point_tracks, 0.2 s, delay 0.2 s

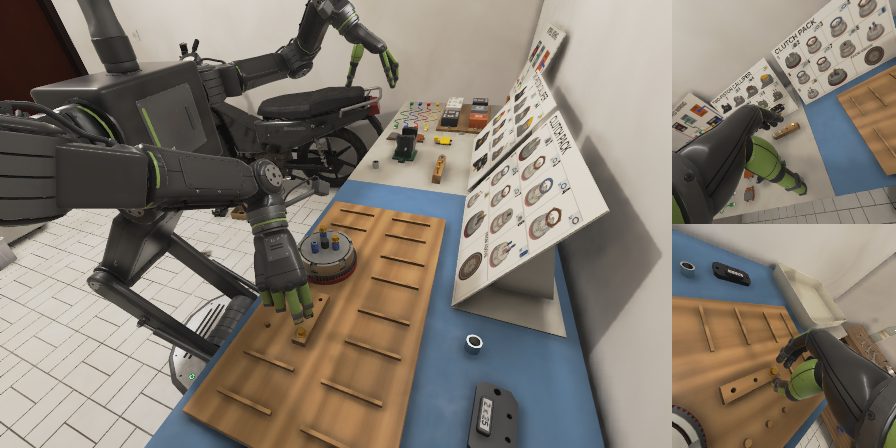R -64 141 523, 10 85 52, 31 47 -83, 23, tips 15 28 125, 23 66 125, 6 65 125, -10 40 66, -21 39 60. L 91 -374 800, 6 80 60, -97 -9 23, 96, tips 15 12 123, 21 -106 124, 4 -106 125, -13 -107 122, -28 -104 102. Base. Camera 505, -7 -80 -60
0: (285.6, 248.9, 0.460)
1: (295.8, 296.2, 0.540)
2: (301.0, 313.3, 0.505)
3: (0.015, 0.028, 0.125)
4: (0.023, 0.066, 0.125)
5: (0.006, 0.065, 0.125)
6: (-0.010, 0.040, 0.066)
7: (-0.021, 0.039, 0.060)
10: (369.6, 28.8, 0.729)
11: (348.0, 82.5, 0.814)
12: (391.5, 81.9, 0.787)
13: (0.015, 0.012, 0.123)
14: (0.021, -0.106, 0.124)
15: (0.004, -0.106, 0.125)
16: (-0.013, -0.107, 0.122)
17: (-0.028, -0.104, 0.102)
base: (0.000, 0.000, 0.000)

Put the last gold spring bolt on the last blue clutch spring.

0: (280.2, 268.3, 0.455)
1: (290.4, 314.2, 0.534)
2: (302.6, 329.0, 0.503)
5: (0.006, 0.065, 0.126)
7: (-0.021, 0.039, 0.059)
10: (369.6, 28.7, 0.727)
11: (347.9, 82.6, 0.812)
12: (391.5, 82.0, 0.786)
